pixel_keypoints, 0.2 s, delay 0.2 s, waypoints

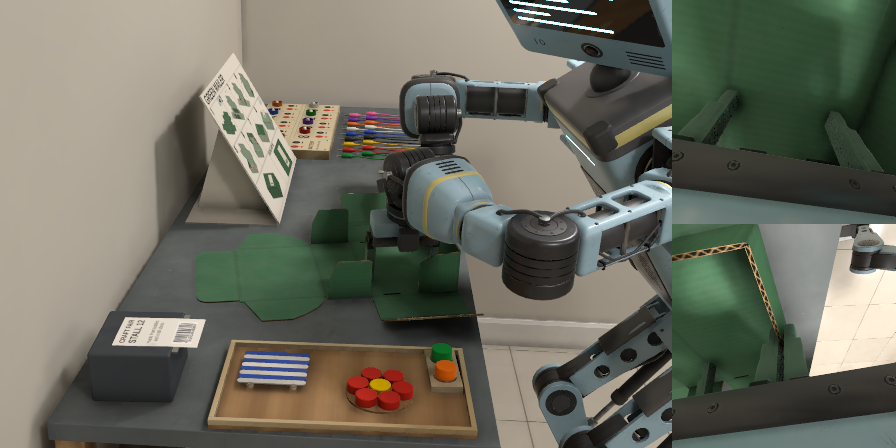R 188 7 1548, 4 99 15, 99 -6 14, 3. L 111 85 1477, -5 82 57, 99 -4 14, 94. Base. Camera 665, 2 -92 -39

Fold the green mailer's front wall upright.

R599409500595505500604505500 L567491502594572501528578502 B500500500
